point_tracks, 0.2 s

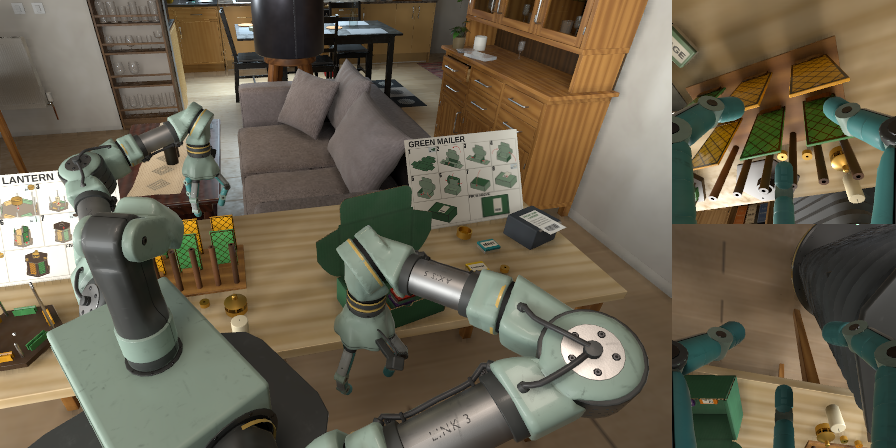R 44 246 723, -1 83 56, -100 -5 6, 73, tips 0 -45 146, 38 22 146, -39 22 147. L -368 -57 1182, -7 85 53, 91 -16 38, 74, tips 0 45 147, 39 -23 146, -39 -22 146. Base. Camera 1605, 1 -83 -56
0: (364.0, 317.2, 0.657)
1: (387.9, 368.8, 0.720)
2: (333.5, 364.8, 0.726)
3: (0.000, -0.045, 0.146)
4: (0.038, 0.022, 0.146)
5: (-0.039, 0.022, 0.147)
10: (199.4, 163.2, 1.119)
11: (220.6, 200.5, 1.200)
12: (185.9, 205.2, 1.164)
13: (0.000, 0.045, 0.147)
14: (0.039, -0.023, 0.146)
15: (-0.039, -0.022, 0.146)
base: (0.000, 0.000, 0.000)

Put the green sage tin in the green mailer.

0: (363.9, 317.2, 0.656)
1: (388.1, 368.9, 0.720)
2: (333.4, 364.9, 0.726)
3: (0.000, -0.044, 0.146)
10: (180.8, 158.0, 1.146)
11: (202.7, 195.9, 1.222)
12: (167.5, 197.4, 1.198)
15: (-0.039, -0.023, 0.146)
